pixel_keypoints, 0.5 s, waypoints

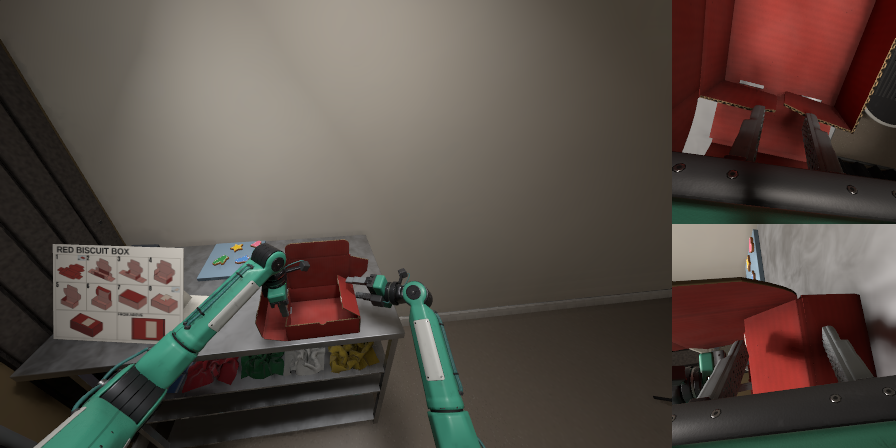R 63 217 760, -81 5 58, 42 75 52, 73. L -165 268 724, 9 83 54, 19 52 -83, 38. Base. Camera 1544, 0 -85 -52

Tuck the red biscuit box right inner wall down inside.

R542600494507595527521609507 L443589513452636514450618503 B500500500
